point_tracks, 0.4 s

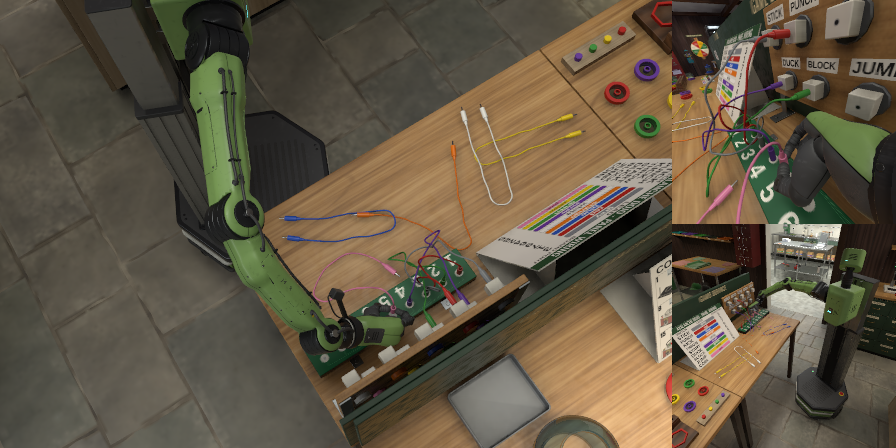R 125 184 1675, 27 -28 92, 94 30 -18, 1, tips 18 35 106, 19 57 108, 7 45 64, -10 43 57. Base. Camera 2512, -6 -36 -93
0: (380.9, 331.1, 1.564)
1: (388.2, 307.0, 1.677)
2: (397.6, 310.1, 1.673)
3: (0.018, 0.035, 0.106)
4: (0.019, 0.057, 0.108)
5: (0.007, 0.045, 0.064)
6: (-0.010, 0.043, 0.057)
base: (0.000, 0.000, 0.000)

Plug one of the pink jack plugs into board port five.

0: (376.3, 334.7, 1.577)
1: (389.2, 308.3, 1.685)
2: (397.8, 311.9, 1.680)
3: (0.018, 0.039, 0.104)
4: (0.020, 0.053, 0.106)
5: (0.006, 0.045, 0.063)
